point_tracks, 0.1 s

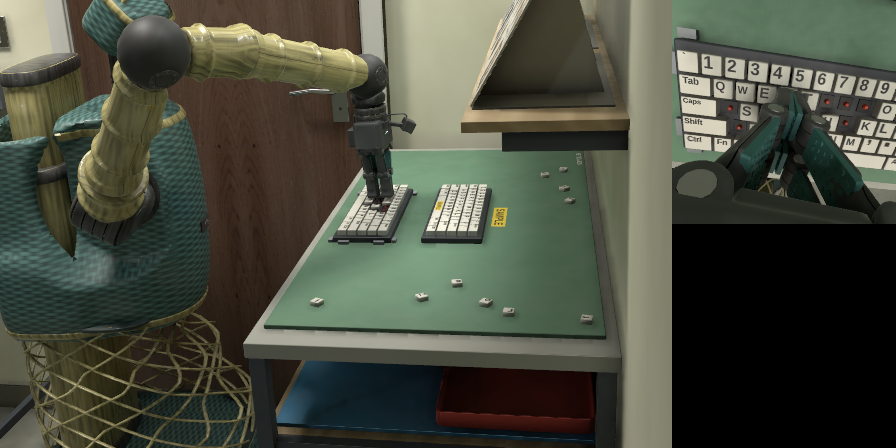R 89 -71 1863, 13 94 30, -35 33 -87, 0. Base. Camera 600, -7 -94 -33
0: (371.9, 130.5, 1.826)
1: (380.6, 186.7, 1.871)
2: (377.6, 189.6, 1.854)
base: (0.000, 0.000, 0.000)

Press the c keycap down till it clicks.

0: (371.9, 128.7, 1.825)
1: (382.5, 183.1, 1.881)
2: (375.5, 189.9, 1.841)
